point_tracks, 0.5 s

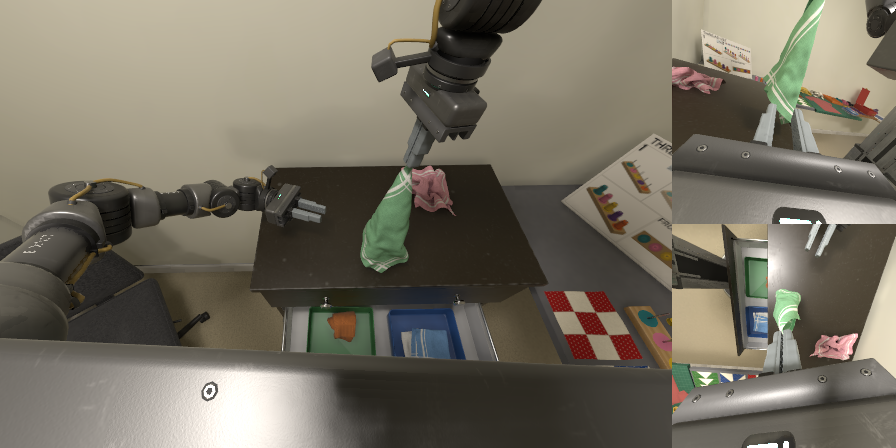R 124 -106 412, -10 57 81, -30 -80 52, 1. L -43 -26 649, 94 26 -21, -33 70 -63, 23. Base. Camera 1051, 0 -54 -84
0: (446.7, 79.6, 0.314)
1: (415.5, 160.9, 0.406)
2: (409.4, 152.1, 0.417)
10: (275.4, 201.1, 0.675)
11: (314.7, 218.5, 0.636)
12: (321.0, 207.1, 0.663)
base: (0.000, 0.000, 0.000)

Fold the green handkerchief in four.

0: (445.0, 80.0, 0.313)
1: (415.7, 161.1, 0.406)
2: (406.2, 153.9, 0.414)
10: (280.4, 201.4, 0.679)
11: (318.1, 220.1, 0.635)
12: (325.2, 209.0, 0.662)
